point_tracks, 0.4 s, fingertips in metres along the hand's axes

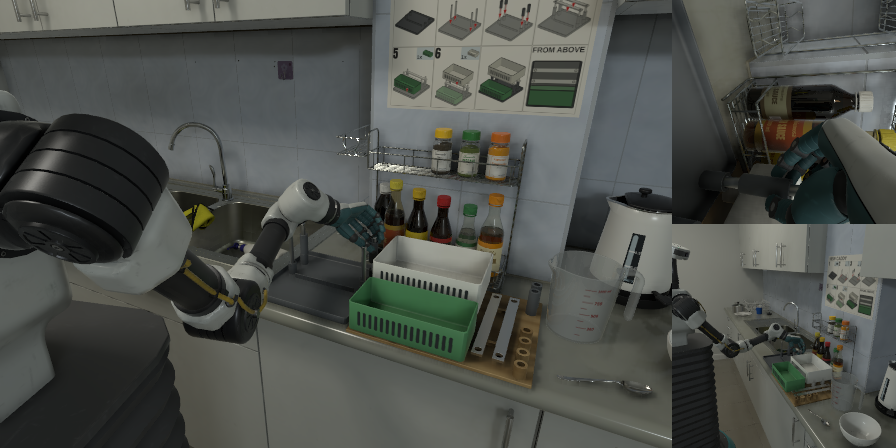R 84 48 998, 70 70 15, 28 -46 84, 15, tips 15 31 124, 21 61 126, 4 61 125, -12 56 122, -27 57 109. Base. Camera 1376, -1 -92 -38
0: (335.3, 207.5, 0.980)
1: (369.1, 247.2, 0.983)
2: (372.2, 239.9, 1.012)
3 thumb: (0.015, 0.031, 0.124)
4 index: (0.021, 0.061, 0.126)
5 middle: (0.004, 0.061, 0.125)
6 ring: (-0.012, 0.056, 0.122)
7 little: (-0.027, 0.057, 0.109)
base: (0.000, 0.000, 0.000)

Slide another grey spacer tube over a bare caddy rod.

0: (335.3, 215.4, 0.987)
1: (369.5, 253.2, 0.997)
2: (371.3, 248.8, 1.014)
3 thumb: (0.017, 0.042, 0.122)
4 index: (0.021, 0.052, 0.123)
5 middle: (0.004, 0.059, 0.124)
7 little: (-0.027, 0.058, 0.109)
